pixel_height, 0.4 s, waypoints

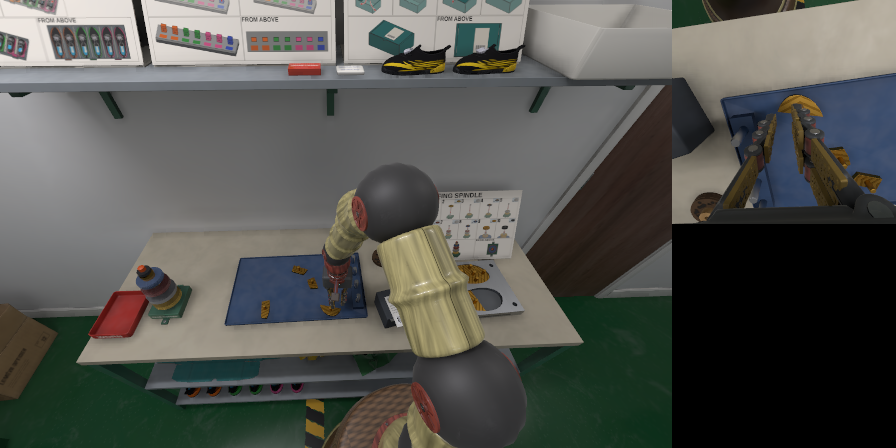R 9 867 469, 1 100 -1, -100 2 4, 21. Base. Camera 950, 0 71 70, 100 0 0

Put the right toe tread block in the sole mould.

R329302068500500501500 B500500500
